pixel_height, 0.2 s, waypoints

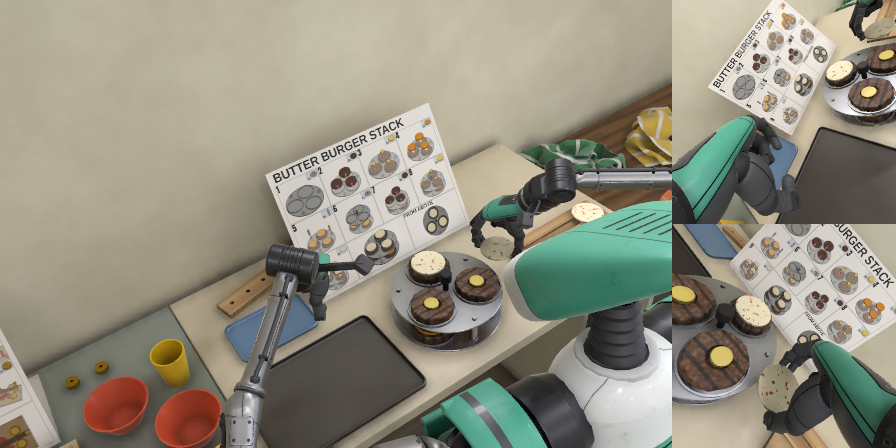R 230 940 1006, 1 100 0, -81 0 59, 64, tips 16 8 124, 24 87 125, 6 87 125, -10 41 61, -21 40 55. L -115 843 796, 0 100 1, -5 1 -100, 23, tips 17 -21 106, 16 -73 108, 6 -44 74, -10 -40 66, -21 -40 59. Base. Camera 1038, -7 64 76, 99 11 0

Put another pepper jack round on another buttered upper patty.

R480252115500503500486t500503500i500498500m500499500r500499500l501499500 L323301194500501501501t500500500i500500499m500500500r500500500l500500499 B500500500
